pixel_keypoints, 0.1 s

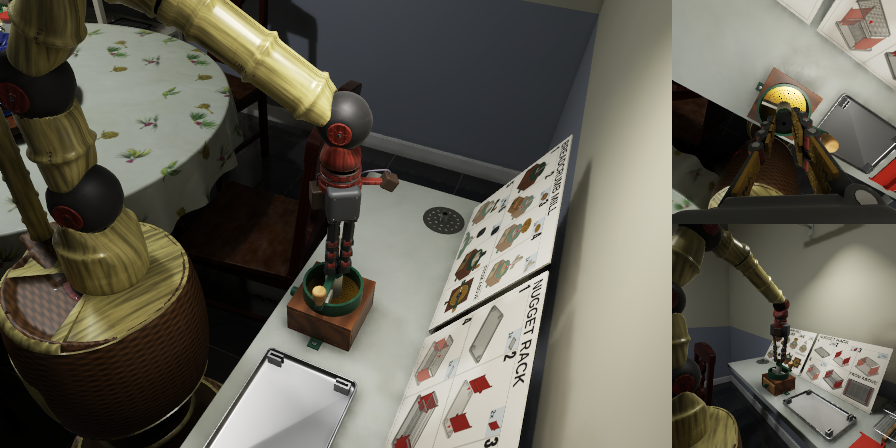R -1 59 927, -4 75 66, 17 66 -73, 25. Base. Camera 1682, 5 -75 -66

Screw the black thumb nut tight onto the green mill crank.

R502471500497532504500564495 B500500500
